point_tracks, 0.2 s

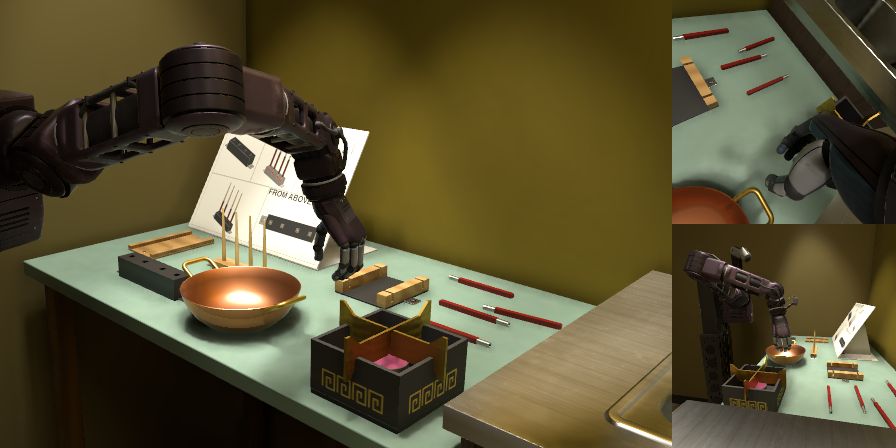R -8 58 1120, -35 77 54, 84 51 -18, 27, tips 13 19 104, 17 59 105, 3 59 105, -11 60 102, -23 62 92. Base. Camera 502, 2 -96 -28
0: (358.8, 199.0, 1.056)
1: (317.1, 252.9, 1.124)
2: (343.1, 268.8, 1.116)
3: (0.013, 0.019, 0.104)
4: (0.017, 0.059, 0.105)
5: (0.003, 0.059, 0.105)
6: (-0.011, 0.060, 0.102)
7: (-0.023, 0.062, 0.092)
base: (0.000, 0.000, 0.000)

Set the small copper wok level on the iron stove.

0: (358.9, 204.2, 1.094)
1: (309.2, 251.6, 1.156)
2: (334.4, 268.4, 1.155)
7: (-0.023, 0.061, 0.092)
